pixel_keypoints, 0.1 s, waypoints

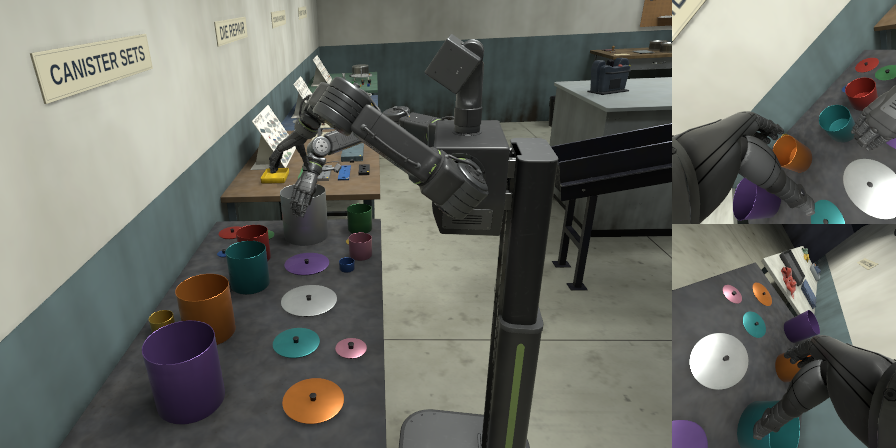R -101 -51 1630, -21 87 45, -20 41 -89, 81, tips 13 -10 103, 18 89 104, 3 90 105, -11 90 102, -24 88 86. L -124 -156 1414, 5 91 41, 98 3 -20, 81, tips 13 10 103, 18 -89 104, 3 -90 105, -11 -90 102, -24 -88 86. Base. Camera 908, -5 -91 -41

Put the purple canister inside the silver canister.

R472433491468476487461491496t500514501i500486501m500487500r500487500l500492504 L450373490466438487439435493t500486501i500514501m500513500r500513500l500508504
